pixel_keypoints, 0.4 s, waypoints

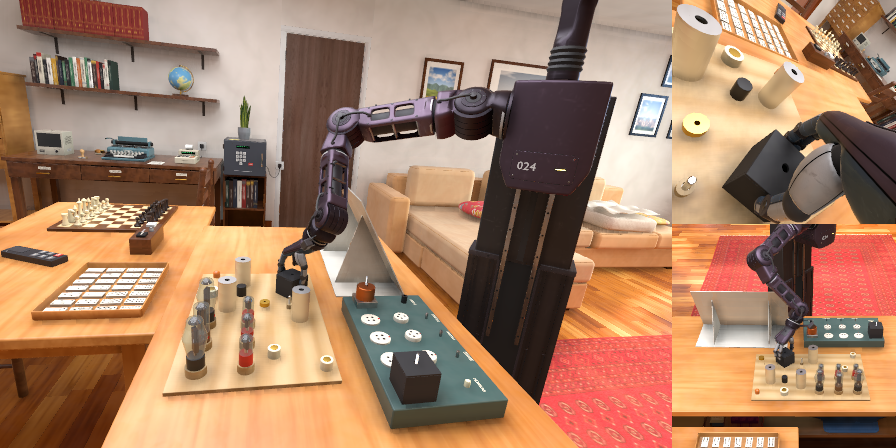R -110 137 935, -8 96 28, -81 -23 54, 53, tips 14 9 105, 20 77 107, 5 74 105, -8 34 48, -18 35 43. Base. Camera 1259, 8 -96 -28

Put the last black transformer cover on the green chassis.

R458495483465567490447558477t500520497i500498500m500485497r500500500l500500500 B500500500
